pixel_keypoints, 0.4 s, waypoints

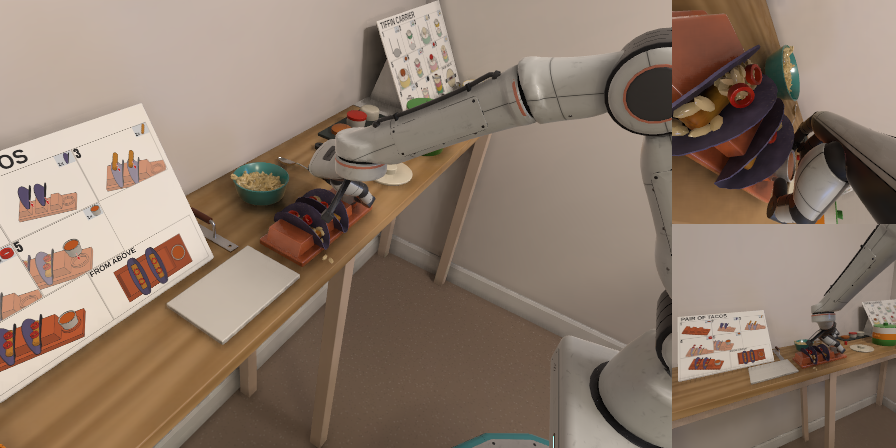R 32 -70 1089, 38 36 85, -71 -48 52, 25, tips 23 34 155, 24 97 156, 9 64 89, -15 61 80, -31 60 72. Base. Camera 1491, 9 -79 -60

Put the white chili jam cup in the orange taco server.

R492419503518460507508450499t501506498i501495498m500500501r500500500l501500500
